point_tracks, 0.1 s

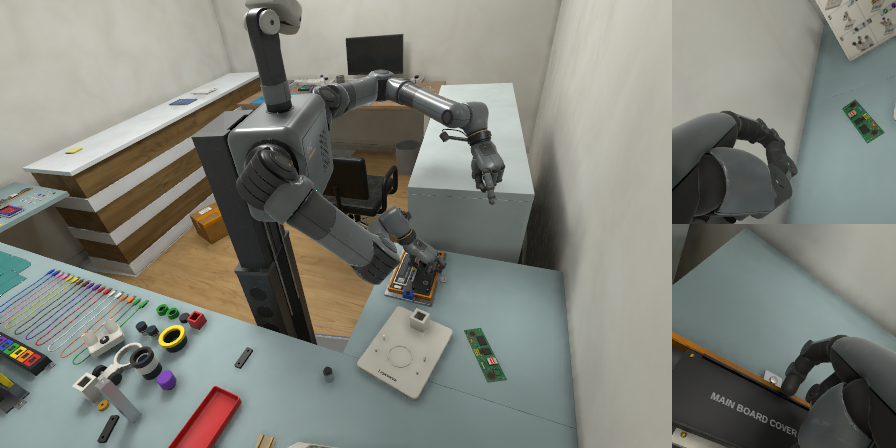R 303 157 1172, 13 80 59, 81 26 -52, 30, tips 16 15 110, 27 78 110, 6 45 64, -14 43 57. L 433 -99 1015, 19 83 52, -18 -50 85, 0, tips 35 -77 94, 30 -110 121, 6 -40 64, -13 -37 59. Base. Camera 877, -12 -81 -58
0: (425.6, 242.5, 1.101)
1: (417.7, 267.2, 1.185)
2: (431.7, 272.0, 1.159)
3: (0.016, 0.015, 0.110)
4: (0.027, 0.078, 0.110)
5: (0.006, 0.045, 0.064)
6: (-0.014, 0.043, 0.057)
10: (484.2, 150.8, 0.952)
11: (481.0, 187.8, 1.023)
12: (484.7, 190.7, 1.006)
13: (0.035, -0.077, 0.094)
14: (0.030, -0.110, 0.121)
15: (0.006, -0.040, 0.064)
16: (-0.013, -0.037, 0.059)
base: (0.000, 0.000, 0.000)

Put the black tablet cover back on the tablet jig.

0: (425.5, 242.5, 1.101)
1: (419.7, 267.9, 1.181)
2: (429.7, 271.3, 1.163)
3: (0.016, 0.018, 0.110)
4: (0.027, 0.075, 0.110)
5: (0.006, 0.045, 0.063)
6: (-0.013, 0.042, 0.058)
10: (484.1, 150.9, 0.952)
11: (480.9, 188.0, 1.023)
12: (484.6, 190.8, 1.006)
14: (0.029, -0.110, 0.121)
16: (-0.013, -0.037, 0.060)
